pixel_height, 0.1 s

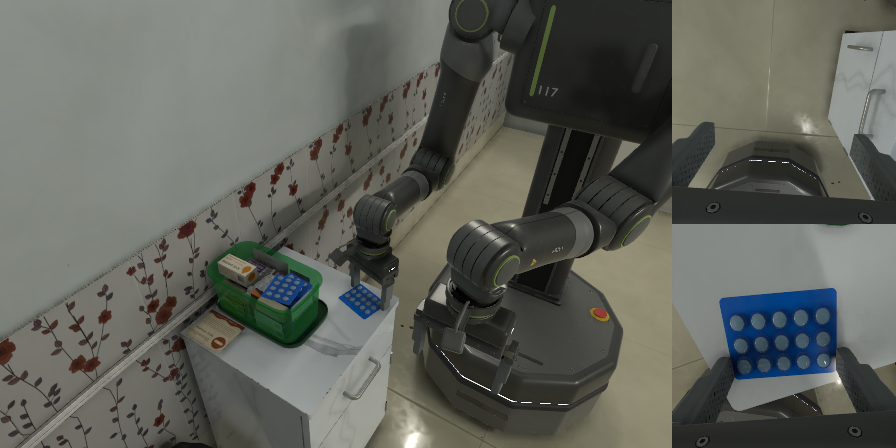R 70 715 713, 0 100 0, -65 0 76, 83. L 173 561 413, 0 100 0, -83 0 56, 110. Camera 727, 0 60 80, 100 1 0

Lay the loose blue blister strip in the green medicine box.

R372288010500490500498 L456362166500500500500
